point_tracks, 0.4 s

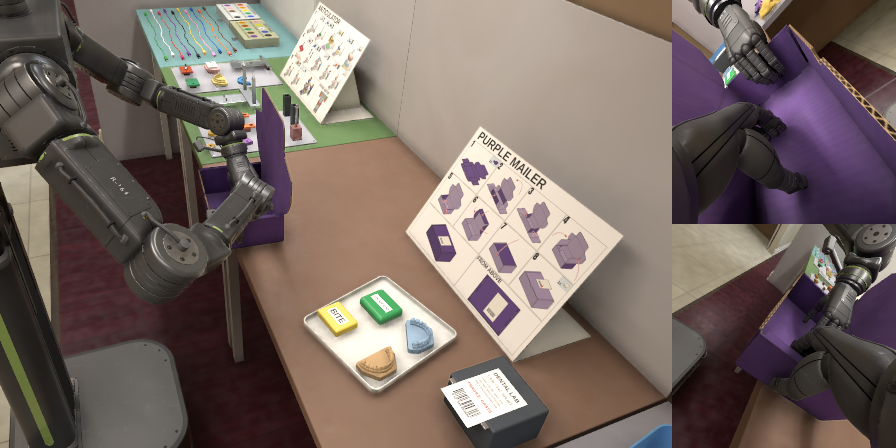R -219 26 1248, -10 80 60, -28 -60 75, 13, tips 13 30 104, 18 54 105, 3 56 105, -11 56 102, -23 55 92. L -238 -52 1381, -5 81 59, -50 -53 68, 63, tips 12 -4 105, 18 -81 106, 3 -80 105, -11 -81 102, -23 -82 89. Base. Camera 807, 6 -80 -59
0: (237.4, 190.3, 1.176)
1: (238.6, 239.3, 1.235)
2: (236.5, 230.3, 1.260)
3: (0.013, 0.030, 0.104)
4: (0.018, 0.054, 0.105)
5: (0.003, 0.056, 0.105)
6: (-0.011, 0.056, 0.102)
7: (-0.023, 0.055, 0.092)
10: (236.7, 160.1, 1.310)
11: (232.8, 193.9, 1.410)
12: (245.5, 210.9, 1.353)
13: (0.012, -0.004, 0.105)
14: (0.018, -0.081, 0.106)
15: (0.003, -0.080, 0.105)
16: (-0.011, -0.081, 0.102)
17: (-0.023, -0.082, 0.089)
base: (0.000, 0.000, 0.000)

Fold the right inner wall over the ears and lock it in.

0: (237.7, 190.2, 1.177)
1: (238.5, 237.4, 1.241)
2: (237.2, 231.9, 1.256)
3: (0.018, 0.065, 0.084)
4: (0.016, 0.034, 0.097)
5: (0.004, 0.044, 0.101)
6: (-0.010, 0.050, 0.101)
7: (-0.022, 0.050, 0.091)
10: (236.3, 162.0, 1.317)
11: (232.1, 195.3, 1.417)
12: (245.5, 213.3, 1.356)
13: (0.013, 0.001, 0.104)
16: (-0.011, -0.082, 0.102)
